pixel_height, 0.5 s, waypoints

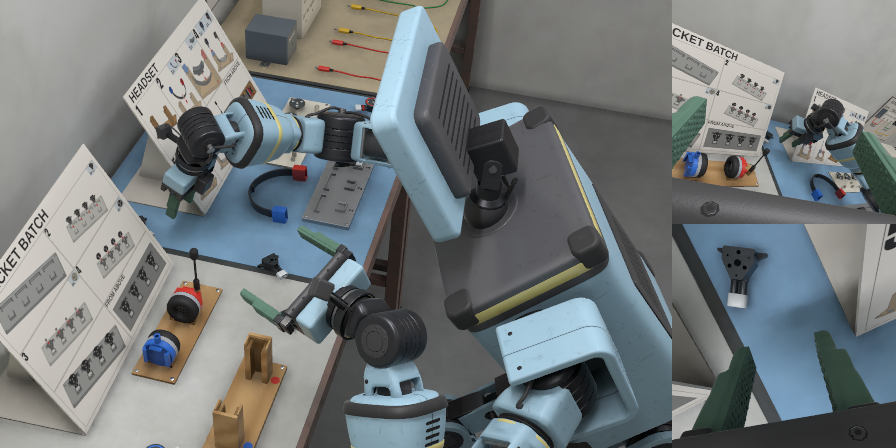R -269 1269 1509, -27 95 15, 48 -1 88, 45. L -52 957 1009, -72 7 69, 63 -36 69, 110. Base. Camera 1350, 2 66 75, 100 -3 0

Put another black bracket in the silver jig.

R142207058500501501500 L278265393500500500500
